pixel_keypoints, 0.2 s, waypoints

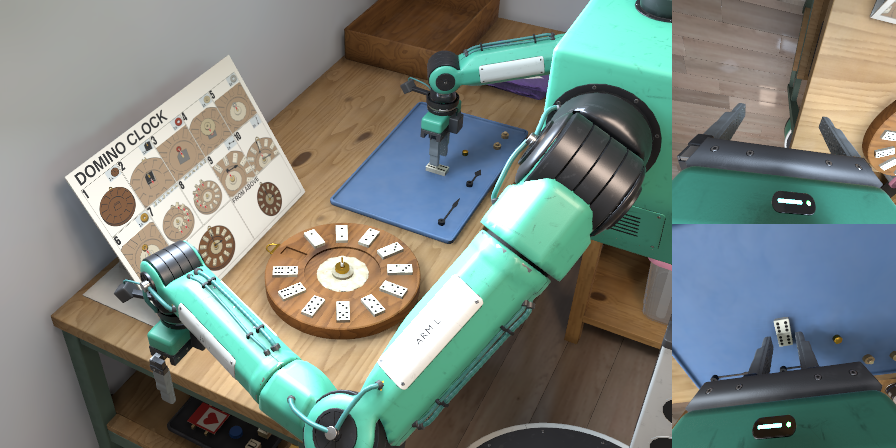R 228 -152 1910, 2 77 63, 49 -56 67, 34. L -227 228 1351, 2 77 64, 49 -56 66, 110. Base. Camera 1155, -2 -77 -64

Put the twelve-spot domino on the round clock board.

R604334503596411503605393503 L346634500 B500500500
